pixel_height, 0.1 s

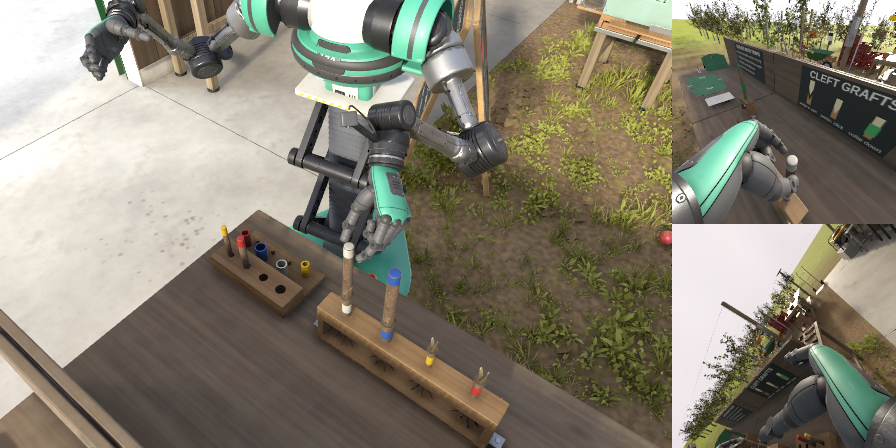R -426 528 973, 66 -4 -75, -74 9 -66, 96, tips 15 -12 123, 21 106 124, 4 106 125, -13 107 122, -28 104 102. L 33 661 575, -52 79 -31, -49 2 87, 21, tips 15 -22 125, 15 -72 126, 7 -44 74, -10 -40 65, -21 -39 59. Base. Camera 953, 0 73 69, 100 0 0

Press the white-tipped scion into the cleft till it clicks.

R119049424 L348232311489501495499t500500500i500500500m500500500r500500500l501500499 B500500500
